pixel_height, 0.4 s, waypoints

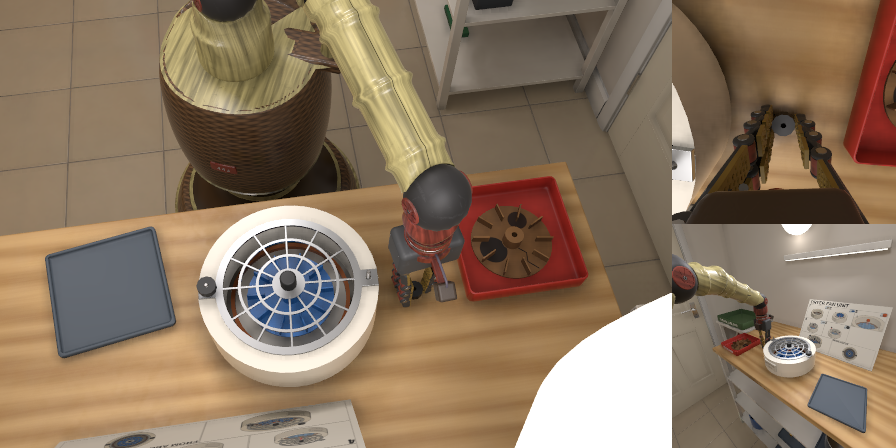R 121 1001 420, 0 100 0, 96 0 29, 26. Camera 1025, 0 88 47, 100 0 0

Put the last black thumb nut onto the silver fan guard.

R415284032500500500492
